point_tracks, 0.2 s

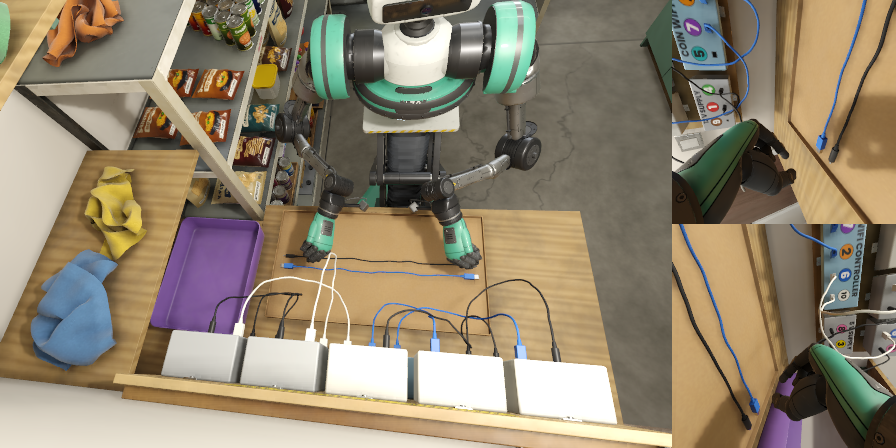R -76 86 1020, -55 51 66, 11 83 -55, 8, tips 15 30 124, 15 63 126, 7 44 74, -10 40 66, -21 39 59. L 365 91 938, 79 41 46, 29 -91 31, 7, tips 15 -31 125, 15 -62 126, 6 -44 74, -10 -40 66, -21 -39 60. Base. Camera 1034, -14 -41 -90
0: (331.2, 232.5, 0.940)
1: (308.3, 248.7, 1.027)
2: (308.9, 257.2, 1.012)
3: (0.015, 0.030, 0.124)
4: (0.015, 0.063, 0.126)
5: (0.007, 0.044, 0.074)
6: (-0.010, 0.040, 0.066)
7: (-0.021, 0.039, 0.059)
10: (443.2, 240.1, 0.883)
11: (473.6, 252.6, 0.942)
12: (471.8, 262.3, 0.933)
13: (0.015, -0.031, 0.125)
14: (0.015, -0.062, 0.126)
15: (0.006, -0.044, 0.074)
16: (-0.010, -0.040, 0.066)
17: (-0.021, -0.039, 0.060)
base: (0.000, 0.000, 0.000)

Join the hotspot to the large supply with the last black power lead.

0: (319.6, 238.4, 0.963)
1: (297.4, 247.4, 1.057)
2: (296.7, 256.1, 1.044)
3: (0.015, 0.030, 0.125)
4: (0.015, 0.064, 0.126)
5: (0.007, 0.044, 0.075)
10: (440.1, 244.5, 0.908)
11: (468.7, 254.1, 0.972)
12: (468.3, 263.6, 0.962)
13: (0.016, -0.031, 0.125)
14: (0.015, -0.063, 0.126)
15: (0.006, -0.044, 0.075)
16: (-0.011, -0.040, 0.066)
17: (-0.021, -0.040, 0.060)
